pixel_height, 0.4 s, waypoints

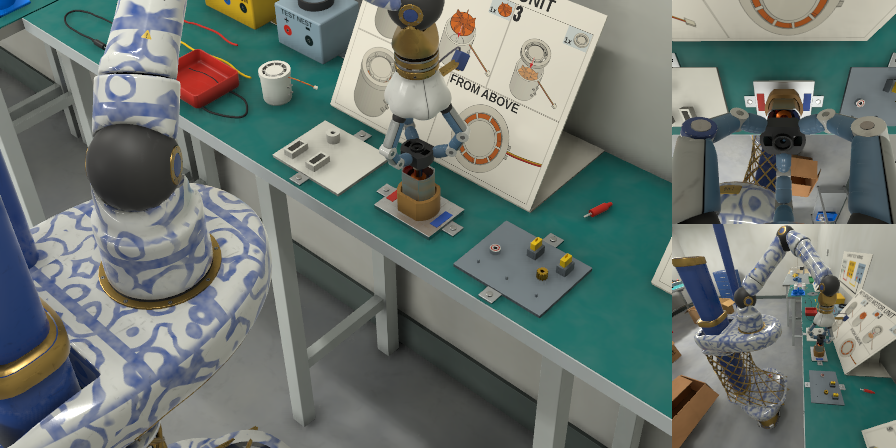R 57 925 1153, 1 100 1, 26 1 -97, 38, tips 0 -29 133, 23 12 132, -23 13 132. Base. Camera 1031, -5 67 74, 100 7 0

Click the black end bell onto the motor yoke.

R419159096500500500485t500510495i484492491m515492491 B500500500
